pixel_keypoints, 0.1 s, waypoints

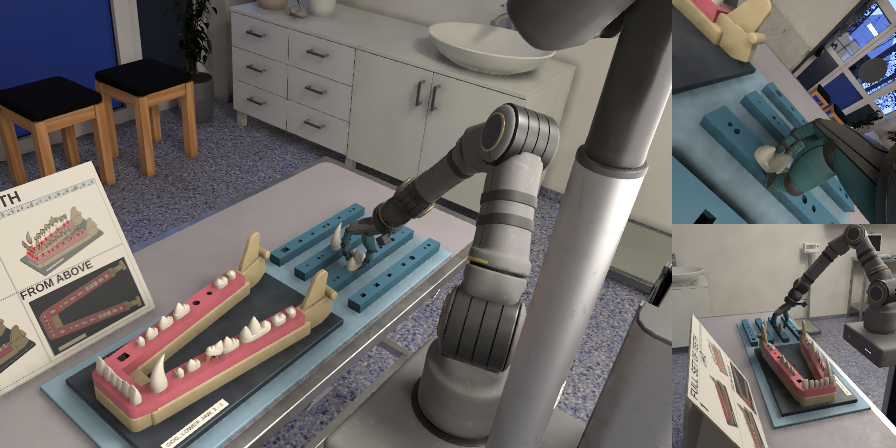R 46 72 1286, -6 84 54, -77 -39 51, 26, tips 12 20 104, 20 58 105, 5 59 105. Base. Camera 1608, 7 -84 -54

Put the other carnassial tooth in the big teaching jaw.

R525479501525554505516547497t500505500i500493500m500494500 B499500500
